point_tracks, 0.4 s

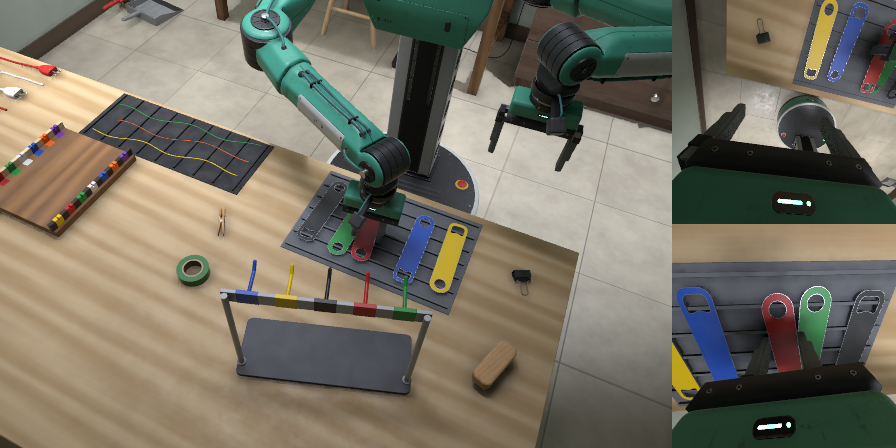R 64 17 1092, -9 60 79, -96 -27 10, 39. L 344 -127 963, -3 62 79, -93 -31 21, 110. Camera 887, 3 -62 -79
0: (374.9, 193.9, 0.996)
1: (380.1, 235.5, 1.089)
2: (352.2, 227.6, 1.095)
10: (547.7, 100.0, 0.868)
11: (489.6, 143.1, 0.977)
12: (561.7, 163.1, 0.949)

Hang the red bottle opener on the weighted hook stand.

0: (375.4, 186.2, 0.980)
1: (377.2, 229.2, 1.072)
2: (355.7, 223.2, 1.076)
10: (547.6, 100.1, 0.868)
11: (489.6, 143.2, 0.977)
12: (561.7, 163.2, 0.949)
